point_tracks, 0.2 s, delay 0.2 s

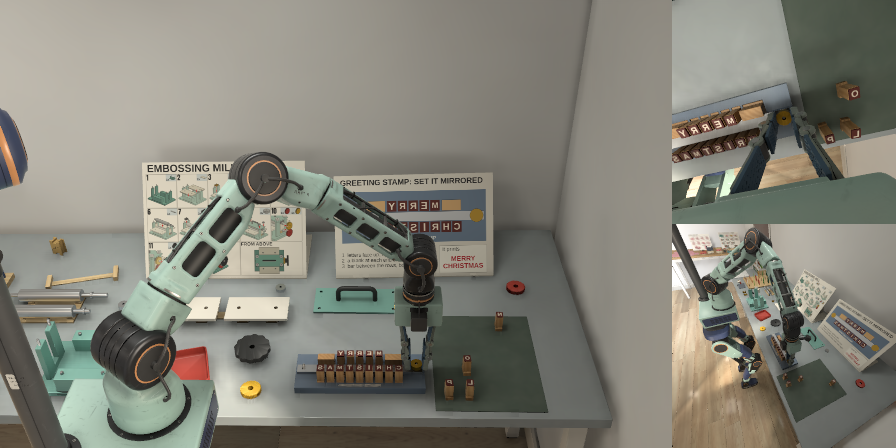R 172 290 1595, 4 82 58, 100 -1 -6, 23. Base. Camera 2015, -4 -82 -58
0: (416.7, 316.8, 1.526)
1: (405.3, 358.3, 1.596)
2: (425.6, 358.4, 1.593)
base: (0.000, 0.000, 0.000)

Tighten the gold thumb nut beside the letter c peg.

0: (416.0, 316.6, 1.526)
1: (409.5, 353.3, 1.608)
2: (420.5, 363.5, 1.582)
